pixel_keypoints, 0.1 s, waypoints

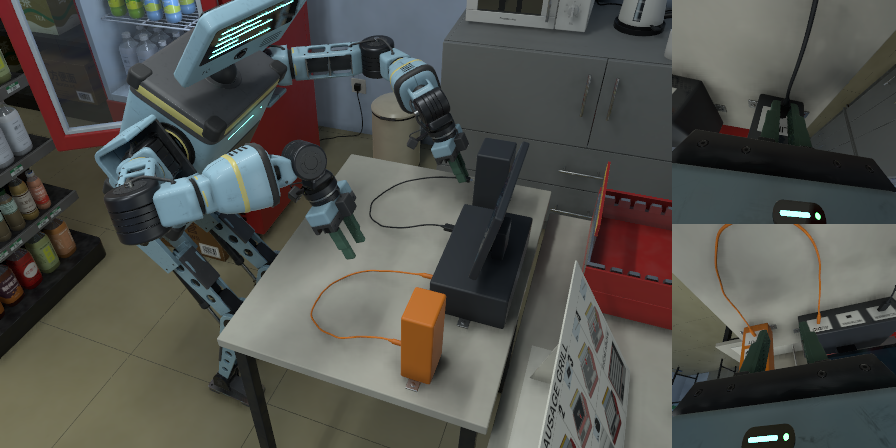R 36 42 1214, 46 78 43, 39 -61 69, 42. L 326 -124 1553, 45 78 43, 40 -61 68, 12. Base. Camera 979, -6 -77 -64

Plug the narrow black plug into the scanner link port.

R489459500511544500522515500 L609371501627427499625433504 B500500500
